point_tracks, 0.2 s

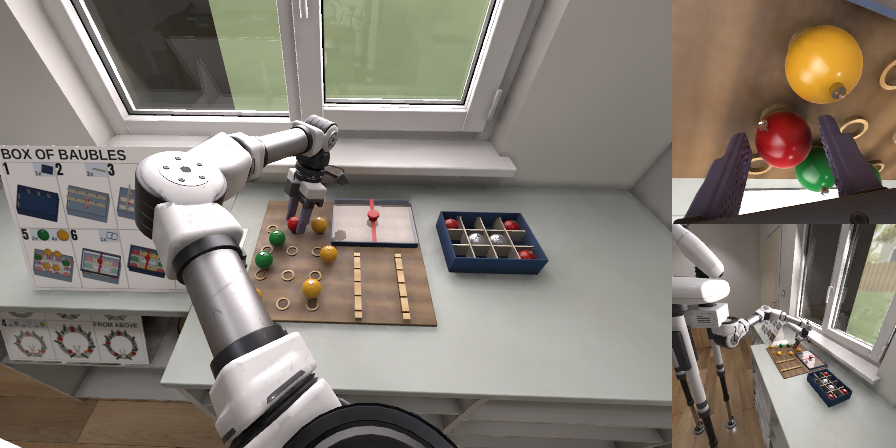R -100 -5 742, -29 85 45, 51 53 -68, 51. Base. Head 16 45. Camera 559, 0 -71 -71
0: (306.8, 176.9, 0.689)
1: (289.0, 213.9, 0.766)
2: (301.0, 228.9, 0.718)
base: (0.000, 0.000, 0.000)
head: (0.279, 0.787)

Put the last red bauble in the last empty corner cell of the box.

0: (306.8, 176.9, 0.689)
1: (289.4, 214.3, 0.765)
2: (300.6, 228.5, 0.720)
